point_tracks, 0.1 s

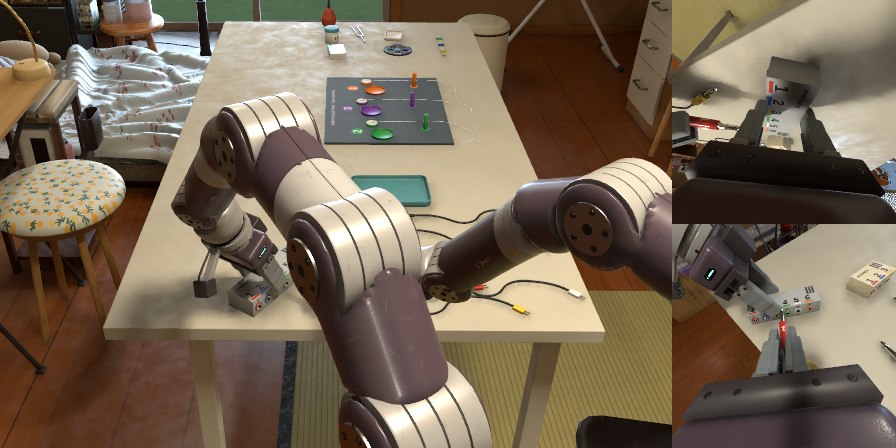R -9 85 1086, -70 11 71, 60 -45 66, 11. L -114 79 1148, 28 50 82, -83 -31 47, 50. Camera 1500, 0 -83 -56
0: (389.8, 275.5, 1.001)
1: (322.4, 285.8, 1.076)
2: (335.0, 275.4, 1.096)
10: (231.8, 236.3, 1.049)
11: (244.8, 266.1, 1.164)
12: (279.7, 281.5, 1.131)

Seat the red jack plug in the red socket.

0: (373.3, 300.7, 0.985)
1: (307.3, 308.6, 1.061)
2: (315.6, 301.3, 1.074)
10: (232.1, 237.8, 1.050)
11: (247.3, 268.2, 1.163)
12: (277.1, 281.7, 1.135)
